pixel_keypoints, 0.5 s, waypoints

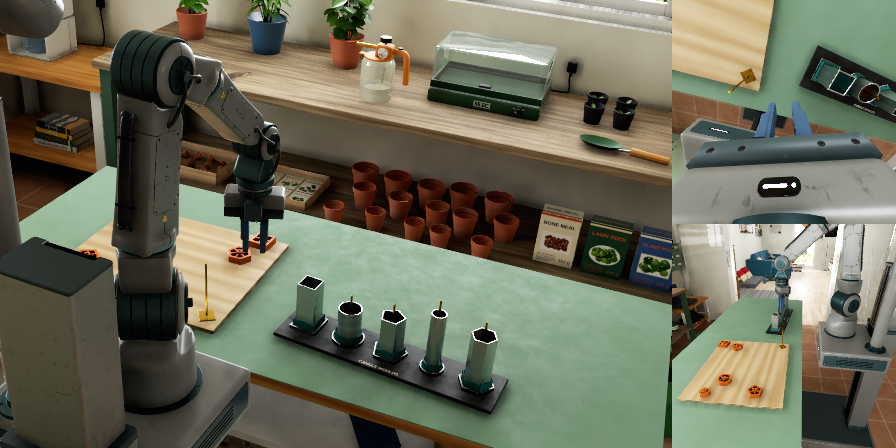R -158 41 1642, -6 87 49, 100 6 2, 22. Base. Camera 1047, 6 -87 -49

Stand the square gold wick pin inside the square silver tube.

R371446511360526511382528511 B500500500
